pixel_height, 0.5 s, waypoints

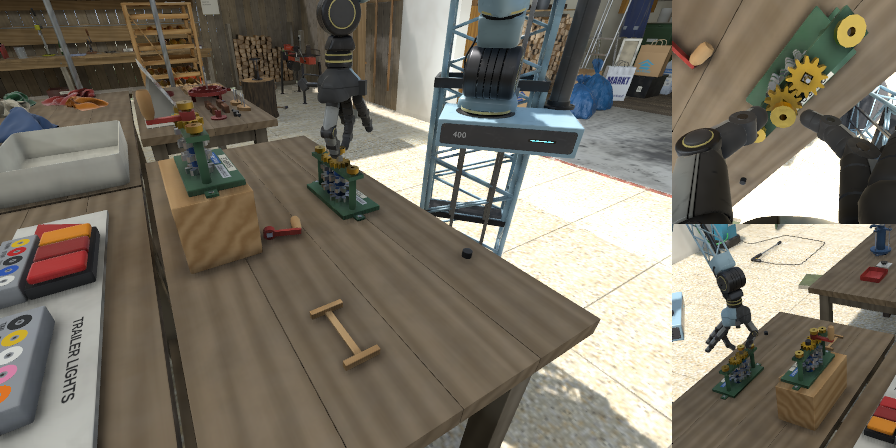R 5 273 827, 0 100 0, 42 0 91, 37, tips 0 -31 176, 30 125 157, 0 29 178, -30 125 157. Base. Camera 436, -1 52 85, 100 2 0

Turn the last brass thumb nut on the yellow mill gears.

R339144163500496500489t500506500i500500501m500494500r500500500 B500500500
